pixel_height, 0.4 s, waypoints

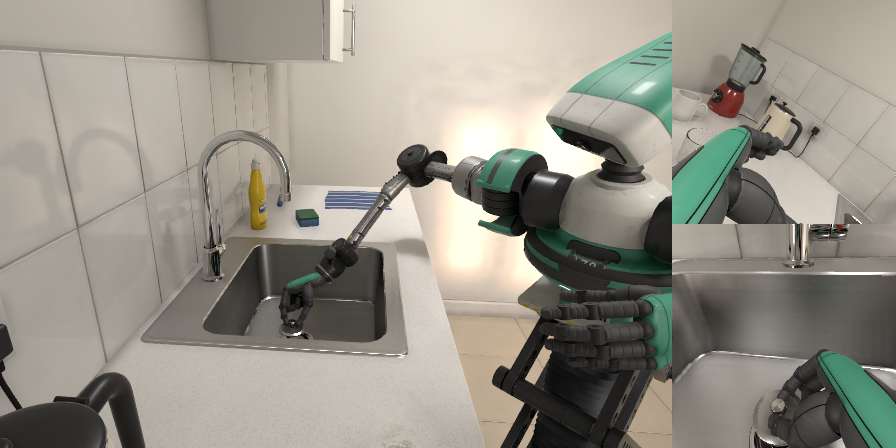R -105 596 919, -14 79 -60, -98 -1 22, 6, tips 15 32 124, 16 62 125, 7 45 63, -10 43 56, -22 41 51. L 269 260 435, -80 25 55, 59 20 78, 96, tips 15 12 123, 21 -106 124, 4 -106 125, -13 -107 122, -28 -104 102. Camera 654, 0 34 94, 100 -1 0

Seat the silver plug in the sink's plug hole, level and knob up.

R294325044500501500494t501515496i502486495m500500500r500500500l501499500 L561306394
